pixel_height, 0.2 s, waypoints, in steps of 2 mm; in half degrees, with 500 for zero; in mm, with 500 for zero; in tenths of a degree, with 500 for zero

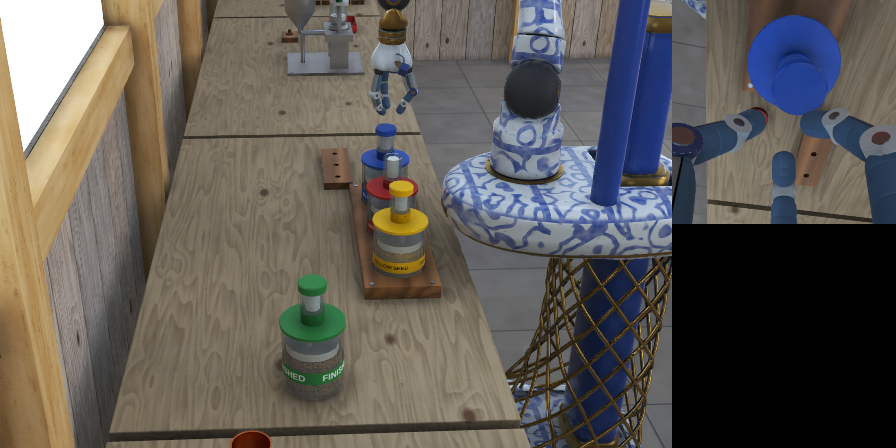R 121 723 1915, -1 100 1, -96 -1 28, 29, tips 0 -23 147, 19 11 146, -19 11 146. Base. Camera 1749, 0 47 88, 100 0 0

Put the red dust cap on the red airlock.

R391100510500500500530t500484499i515509500m485509500 B500500500
